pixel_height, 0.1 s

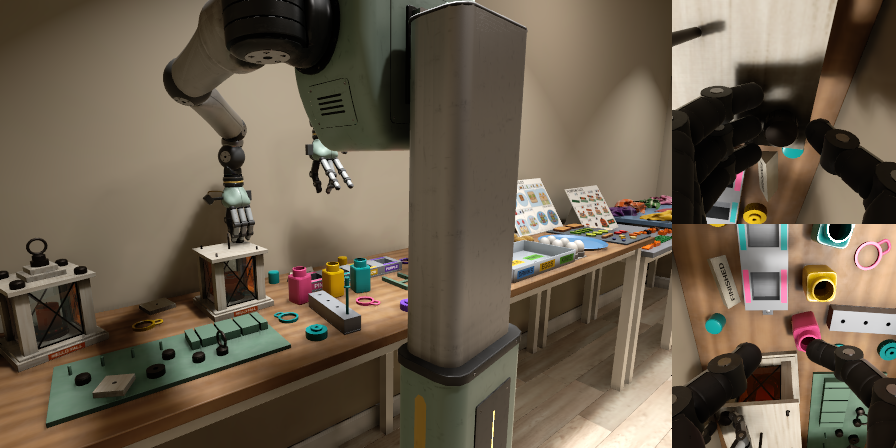R -40 102 1162, 0 100 -1, 61 -1 -79, 29, tips 0 -24 145, 23 103 129, 0 23 146, -23 101 131. L -305 235 1118, 0 100 0, -66 0 75, 29, tips 0 24 145, 23 -22 147, 0 -23 147, -23 -22 147. Base. Camera 426, 0 18 98, 100 2 0

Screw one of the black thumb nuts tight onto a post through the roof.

R323187323500500500501t500499500i500499500m500500500r500503497 L236235188500461500501t500500500i500500500m500499500r500500500 B500500500
